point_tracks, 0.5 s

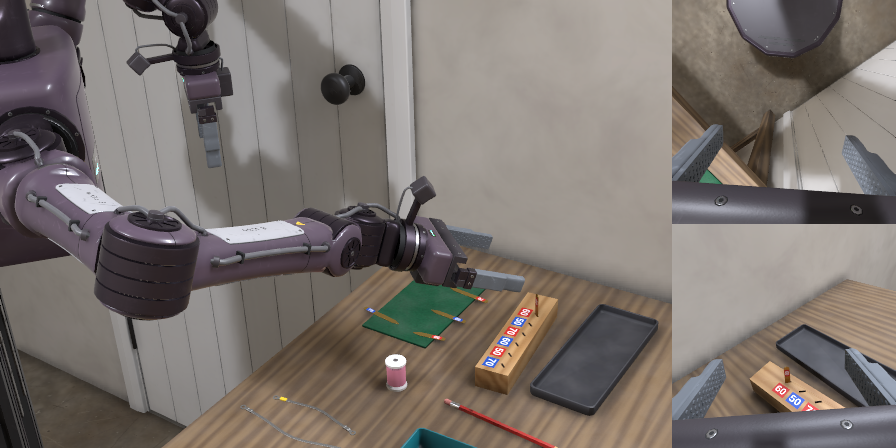R 220 51 1300, 94 16 31, 21 45 -87, 110. L -194 -123 1460, 7 88 48, -23 -45 86, 110. Camera 808, -7 -88 -47
0: (416.3, 246.9, 1.264)
1: (480.3, 238.0, 1.357)
2: (514.2, 284.2, 1.244)
10: (197.7, 68.0, 1.403)
11: (203.7, 127.4, 1.516)
12: (213.2, 159.5, 1.403)

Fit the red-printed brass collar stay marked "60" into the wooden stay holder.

0: (414.3, 244.4, 1.262)
1: (478.6, 235.8, 1.355)
2: (512.4, 281.7, 1.242)
10: (197.8, 68.1, 1.403)
11: (203.8, 127.5, 1.516)
12: (213.3, 159.6, 1.403)
